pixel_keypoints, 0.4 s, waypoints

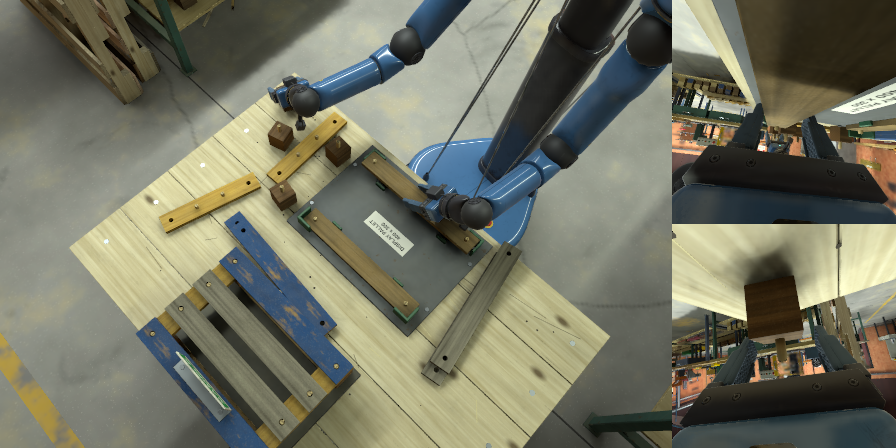R -155 -415 1546, -34 -41 85, -90 39 -17, 81. L 222 -78 1418, -54 -24 81, -71 65 -28, 53. Base. Camera 1328, 0 -39 -92

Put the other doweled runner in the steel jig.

R459312515464291514433308514 L608475514569472514585451512 B500500500
